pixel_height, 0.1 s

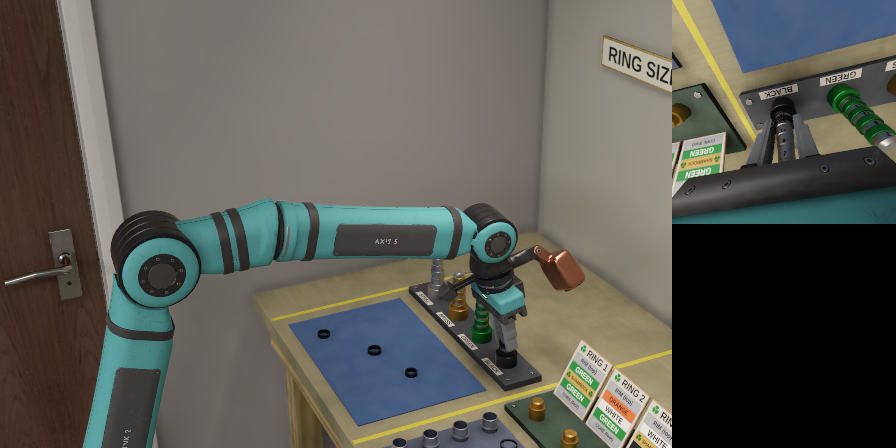R 261 936 1479, 19 98 8, -37 0 93, 26. Camera 999, -2 43 90, 100 4 0

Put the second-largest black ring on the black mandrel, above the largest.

R505338063500500500515
